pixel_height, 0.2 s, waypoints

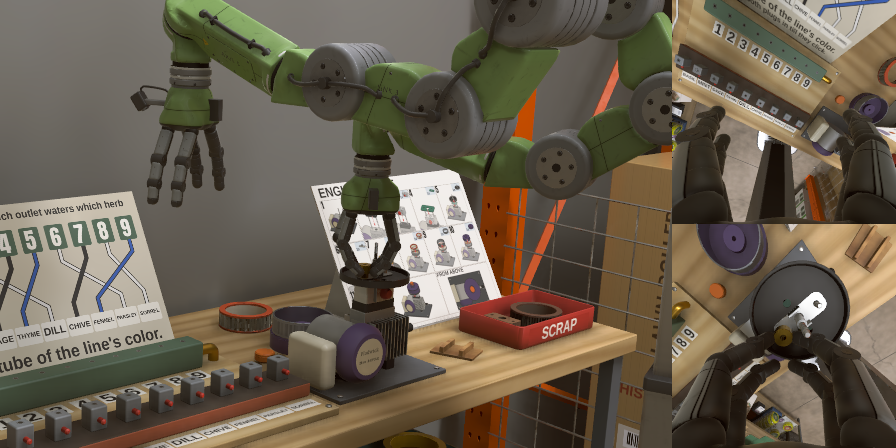R 71 444 1751, 0 100 0, 100 0 7, 17, tips 19 -16 146, 18 16 147, -18 12 146, -18 -13 146. L -202 305 1614, 0 100 0, 30 0 95, 126, tips 18 74 147, 18 -74 147, -18 -74 147, -18 74 147. Base. Camera 635, 1 21 98, 100 -5 0

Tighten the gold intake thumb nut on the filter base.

R360264191500547500483t500514494i500480491m500483491r500518491 L186188329500500500500 B500500500
